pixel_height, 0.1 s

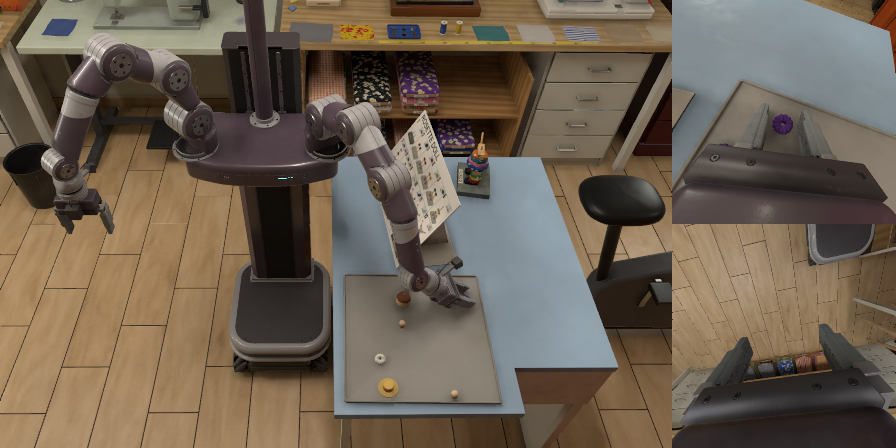R -626 1126 976, 0 100 0, 100 0 1, 94. L 392 1345 919, 77 62 16, 21 0 -98, 42. Base. Camera 1374, 1 75 66, 100 -1 0

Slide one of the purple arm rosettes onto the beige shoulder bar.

R089226248 L465295027500500500500 B500500500
